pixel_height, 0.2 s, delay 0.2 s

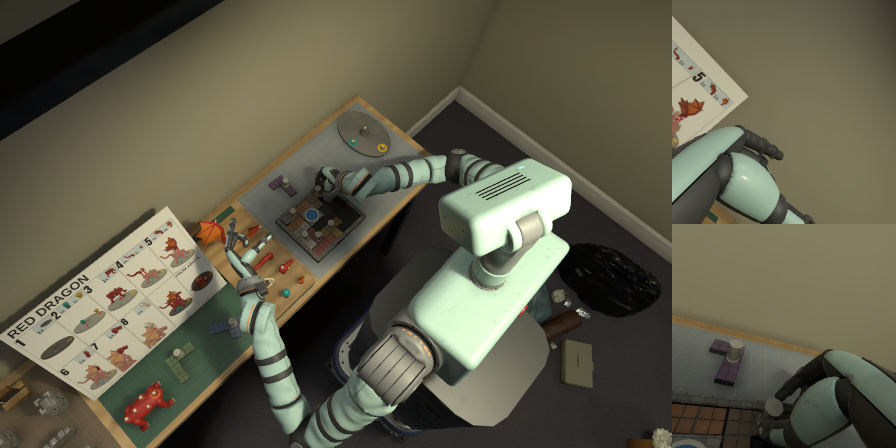R 27 1217 653, -36 93 -9, -31 -3 95, 13, tips 13 21 105, 13 58 106, 5 37 62. L -134 1002 425, 36 -10 93, 93 -3 -36, 56, tips 13 9 104, 13 -84 105, 5 -36 63. Base. Camera 1265, 6 91 40, 100 -6 0

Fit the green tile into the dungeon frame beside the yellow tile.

R324167103496479505501t500500500i500500500m500499500 L234256224477468506477t500486501i500520500m500499500
